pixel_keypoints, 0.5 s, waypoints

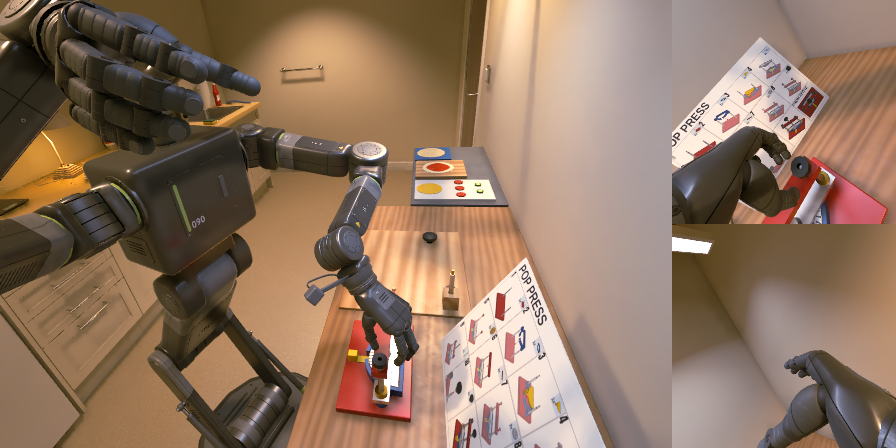R -80 -99 246, 95 32 6, -6 34 -94, 96, tips 15 -12 123, 21 106 124, 4 106 125, -13 107 122, -28 104 102. L 99 245 680, 10 86 50, -79 -24 56, 39, tips 14 -19 124, 24 -73 125, 6 -74 125, -10 -40 66, -22 -39 59. Base. Camera 716, -10 -86 -50

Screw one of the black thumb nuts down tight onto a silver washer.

R213201494409294496345285493 L528639461520699464544718467t500499500i500500500m500500500r500500500l501500499 B500500500
